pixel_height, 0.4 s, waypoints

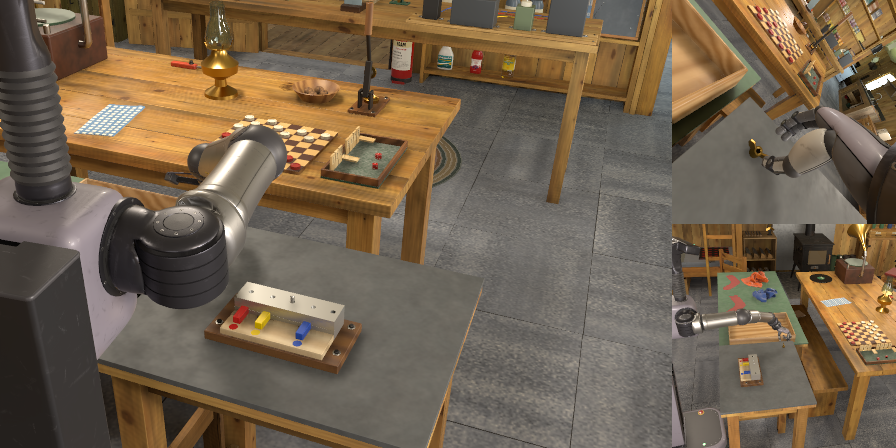R -198 757 1346, 1 100 1, 38 -1 92, 33, tips 12 16 105, 20 62 105, 5 62 106, -8 34 56. Base. Camera 816, 2 49 87, 100 -3 0

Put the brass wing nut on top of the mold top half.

R231227037499500501499t500500500i500500500m500500500r500500500 B500500500
